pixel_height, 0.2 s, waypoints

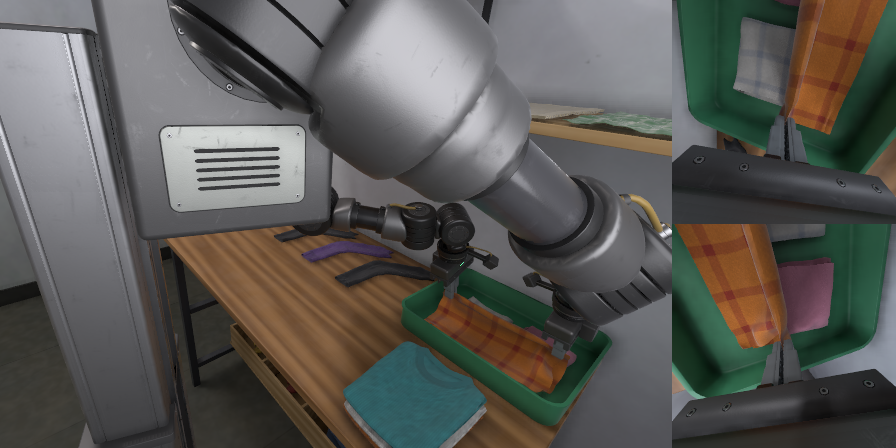R 479 505 548, 21 96 16, 73 -27 63, 2. L 313 505 736, 20 96 18, -72 27 -64, 3. Base. Camera 585, 2 41 91, 100 -5 0

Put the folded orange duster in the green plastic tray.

R559352058506500493498 L453294058506500493497 B500500501
